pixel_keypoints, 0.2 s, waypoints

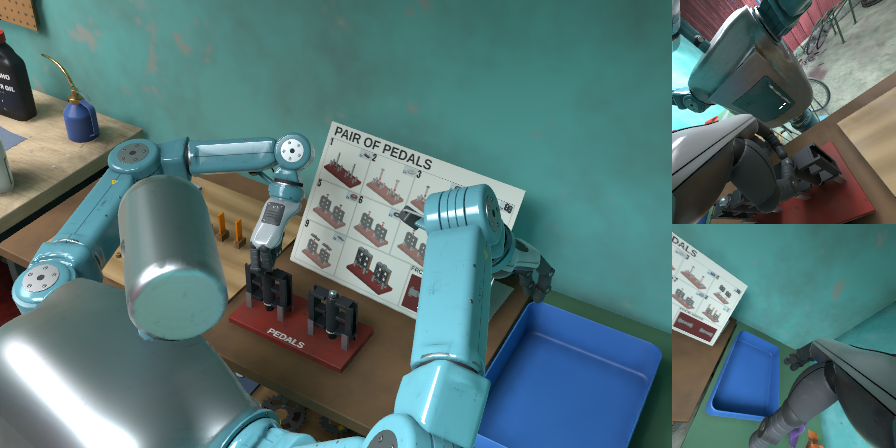R 213 107 1030, -1 80 60, 83 -33 45, 96, tips 15 -12 123, 21 106 124, 4 106 125. L -123 84 1461, 0 80 60, 34 -56 75, 3, tips 18 -33 106, 19 -58 108, 6 -44 64. Base. Camera 1067, 1 -80 -60

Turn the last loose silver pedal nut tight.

R675512500628647500694597500t500500500 L429490499435564497428570503t500494497i500507496m500500500 B500500500
